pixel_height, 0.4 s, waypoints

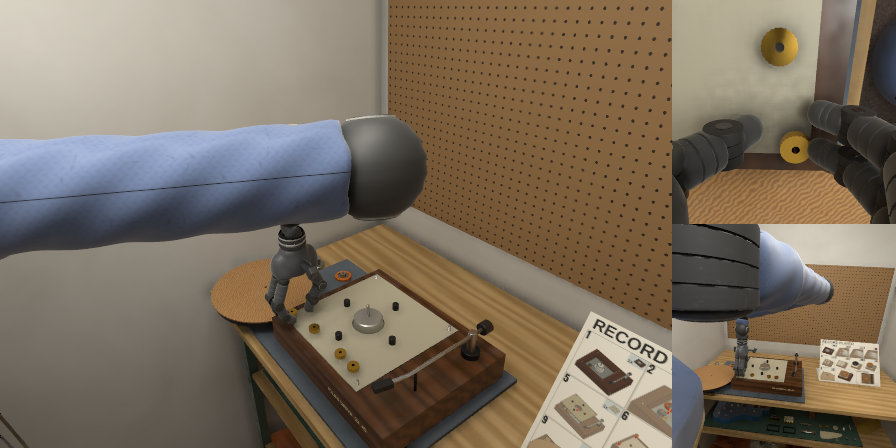R -121 674 857, -1 100 0, -84 -1 -54, 33, tips 0 -27 177, 15 26 178, -15 29 179. Base. Camera 796, -2 47 88, 100 5 0

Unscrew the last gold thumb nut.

R292308114500519499497t500501500i500498499m500495499 B500500499
